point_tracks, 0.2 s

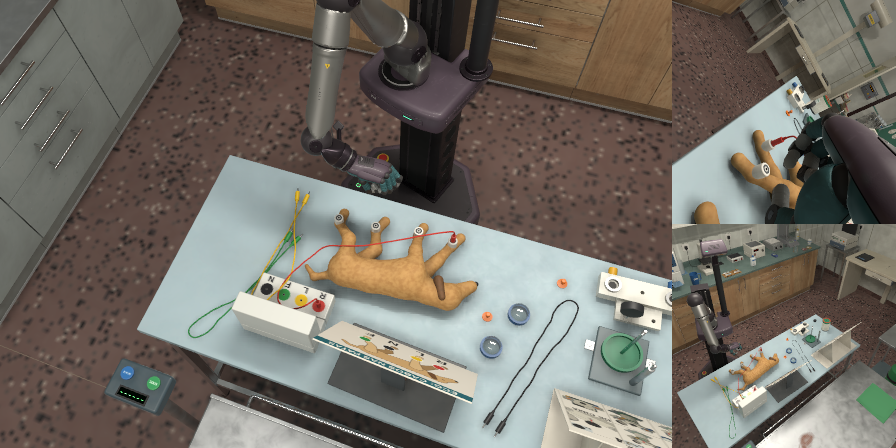R 126 -80 1624, 31 71 63, 94 -12 -32, 8, tips 17 31 107, 18 64 108, 6 44 74, -10 40 66, -22 39 59. Camera 1547, -7 -47 -88
0: (371.1, 155.7, 1.548)
1: (378.6, 192.6, 1.629)
2: (389.1, 191.1, 1.620)
3: (0.017, 0.031, 0.107)
4: (0.018, 0.064, 0.108)
5: (0.006, 0.044, 0.074)
6: (-0.010, 0.040, 0.066)
7: (-0.022, 0.039, 0.059)

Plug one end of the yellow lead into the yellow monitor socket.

0: (350.9, 156.6, 1.566)
1: (353.5, 186.3, 1.668)
2: (372.9, 183.9, 1.653)
3: (0.015, 0.012, 0.115)
4: (0.015, 0.084, 0.117)
7: (-0.021, 0.039, 0.059)
